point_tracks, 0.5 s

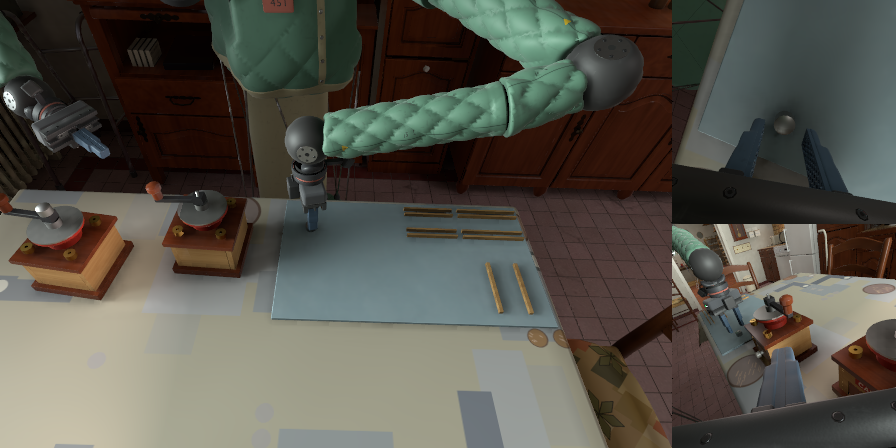R -475 -149 817, 81 56 -16, -54 62 -57, 0. L -57 -17 900, -3 66 75, 24 74 -63, 40. Base. Camera 716, 3 -66 -75
0: (59.0, 118.7, 0.836)
1: (104.8, 147.1, 0.822)
2: (96.1, 152.2, 0.811)
10: (308.6, 175.2, 0.810)
11: (312.1, 225.3, 0.881)
12: (306.7, 205.8, 0.919)
base: (0.000, 0.000, 0.000)

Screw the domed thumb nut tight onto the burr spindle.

10: (309.1, 184.8, 0.829)
11: (312.5, 233.1, 0.900)
12: (307.2, 213.7, 0.938)
